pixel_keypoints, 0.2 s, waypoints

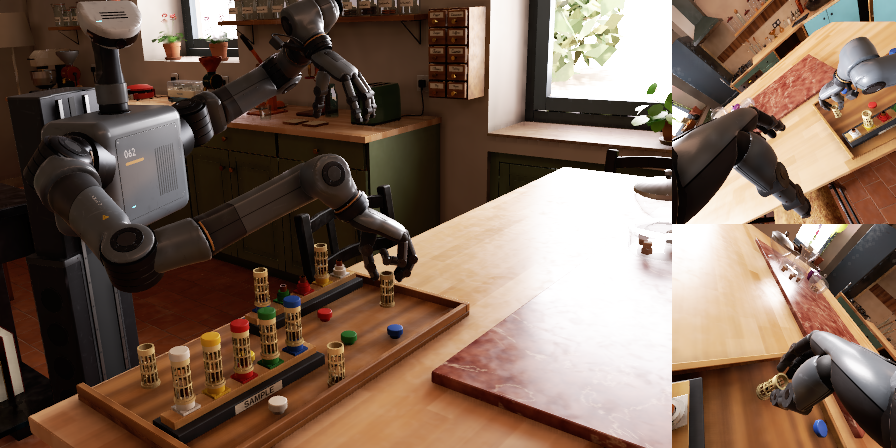R 94 89 1278, 5 95 30, 100 -6 4, 27, tips 17 26 124, 26 70 124, 6 69 125, -13 40 67. L 6 -233 1459, 5 95 30, -80 -14 58, 96, tips 17 13 122, 29 -106 123, 6 -107 125, -18 -107 121. Camera 549, -4 -95 -30

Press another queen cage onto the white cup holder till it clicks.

R547480501538573501559571500t500505500i500496500m500495500r500500500 L499249500
